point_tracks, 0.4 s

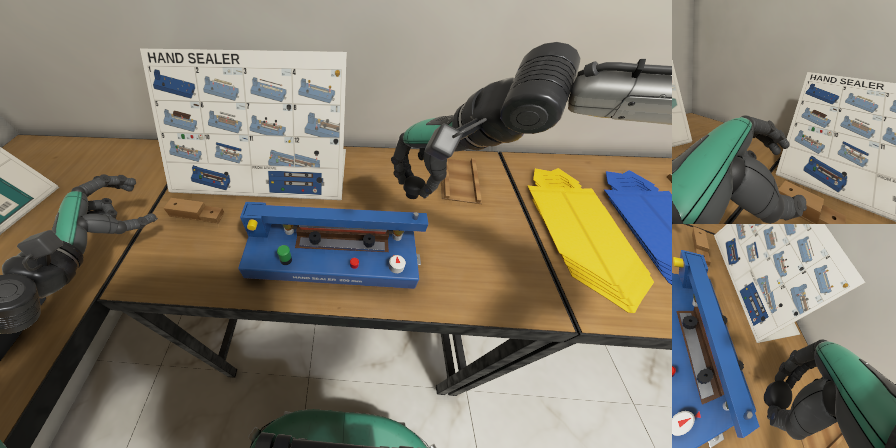R 132 -69 476, 5 61 79, -56 -64 53, 27, tips 15 25 124, 23 67 125, 6 67 125, -10 43 56, -22 42 51. L -362 -41 518, 47 -25 85, 59 80 -9, 60, tips 15 -9 124, 23 -84 125, 6 -84 125, -10 -40 66, -21 -39 59. Base. Head 4 43. Camera 495, -1 -62 -79
0: (429.4, 116.8, 0.381)
1: (424.2, 189.9, 0.463)
2: (404.2, 174.0, 0.488)
3: (0.015, 0.025, 0.124)
4: (0.023, 0.067, 0.125)
5: (0.006, 0.067, 0.125)
6: (-0.010, 0.043, 0.056)
7: (-0.022, 0.042, 0.051)
10: (49.2, 215.3, 0.416)
11: (147.9, 218.3, 0.514)
12: (124.8, 183.2, 0.522)
13: (0.015, -0.009, 0.124)
14: (0.023, -0.084, 0.125)
15: (0.006, -0.084, 0.125)
16: (-0.010, -0.040, 0.066)
17: (-0.021, -0.039, 0.059)
base: (0.000, 0.000, 0.000)
head: (0.077, 0.746)

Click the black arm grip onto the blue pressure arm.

0: (435.3, 136.1, 0.377)
1: (426.3, 204.2, 0.462)
2: (411.7, 192.9, 0.479)
3: (0.016, 0.039, 0.121)
4: (0.022, 0.060, 0.123)
5: (0.006, 0.059, 0.122)
7: (-0.021, 0.041, 0.051)
10: (49.4, 215.4, 0.416)
11: (148.0, 218.4, 0.514)
12: (124.9, 183.3, 0.522)
17: (-0.021, -0.040, 0.059)
